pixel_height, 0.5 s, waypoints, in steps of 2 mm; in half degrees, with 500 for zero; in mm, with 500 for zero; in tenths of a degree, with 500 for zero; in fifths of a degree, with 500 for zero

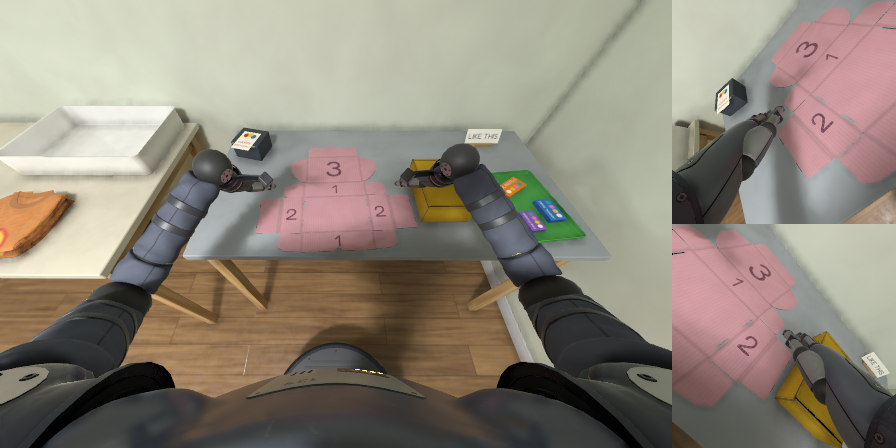R 243 520 440, 9 98 -17, -17 18 97, 30, tips 56 104 75, 27 143 97, 5 153 102, -18 145 98, -39 121 88. L -241 523 426, -8 98 -17, -11 -18 -98, 29, tips 55 -104 75, 26 -142 99, 5 -154 102, -18 -145 98, -40 -122 87. Base. Head 0 55. Camera 1392, 0 82 57, 100 0 0

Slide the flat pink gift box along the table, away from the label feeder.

R407203408488497493499t500500500i500500500m500500500r500500500l499503497 L263208408487499507499i500498497m500500500r500500500l499498497 B500500500
